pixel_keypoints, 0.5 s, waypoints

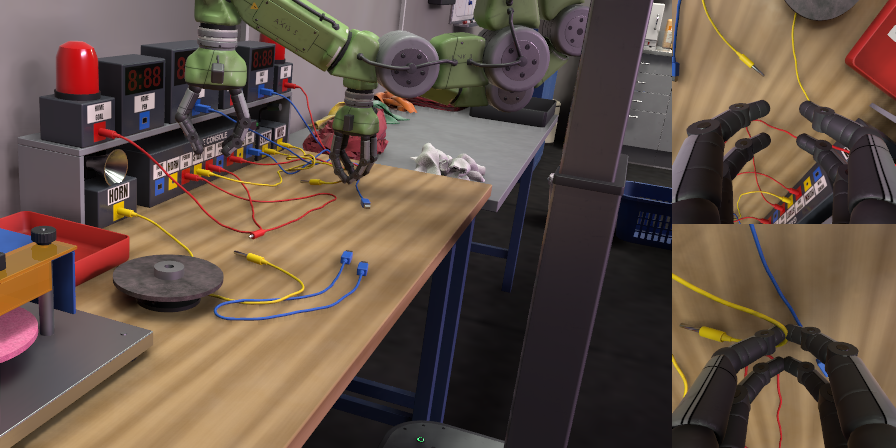R 33 -104 1608, -9 94 32, 90 21 -37, 0, tips 19 -3 147, 18 6 147, -18 4 147, -18 -5 147. L -193 -126 1190, -9 94 32, -99 -4 -17, 27, tips 19 22 147, 18 -21 146, -18 -21 146, -18 21 146. Base. Camera 461, 9 -94 -32

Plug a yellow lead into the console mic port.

R519353502509434502518437502t500523486i500465477m500465476r500534477 L380265500361378500394381500t500500500i500499500m500500500r500500500 B500500500
